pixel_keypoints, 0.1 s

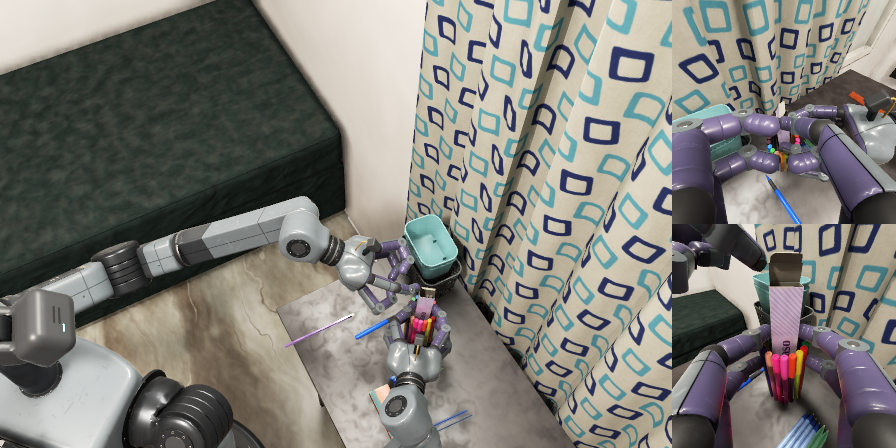R 189 205 1430, 22 -62 76, 97 17 -15, 28, tips 23 -23 178, 22 25 179, -22 38 175, -22 -38 175. L 161 131 1358, 88 40 26, -21 82 -53, 0, tips 1 1 177, 22 -14 130, -22 -13 130, -22 13 130. Camera 1450, -4 -54 -84

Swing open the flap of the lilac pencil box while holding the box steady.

R577699500576634499592638501t500506498i500487496m500487497r500513497 L525559500573597500574585500t500500500i500500500m500500500r500500500
